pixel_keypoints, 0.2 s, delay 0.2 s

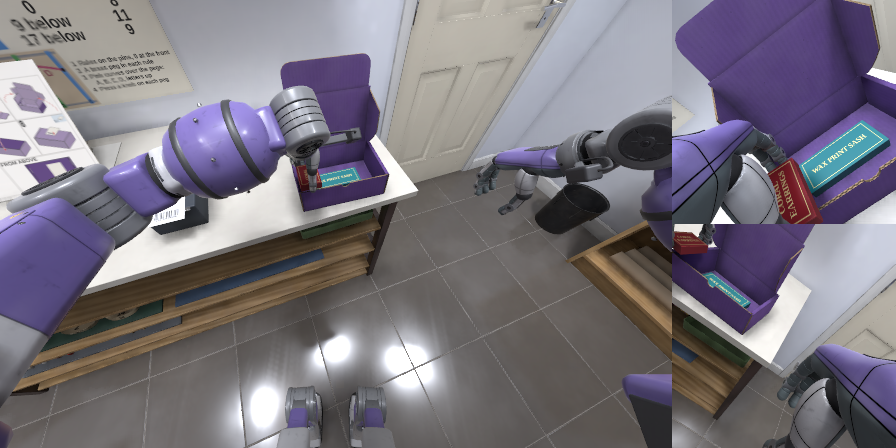R 320 -52 458, 3 62 78, -34 -73 60, 44, tips 15 17 124, 21 76 126, 4 76 125, -13 77 122. L -64 -117 532, 0 56 83, 27 80 -54, 65, tips 15 -6 124, 24 -86 125, 6 -86 125, -10 -43 56. Base. Head 0 56. Camera 492, 0 -56 -83

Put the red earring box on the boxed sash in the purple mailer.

R692382499668479496642445503t500501501i500500500m500500500 L504340588507421584499394563t500488500i500506500m500506500r500500500 B500500500
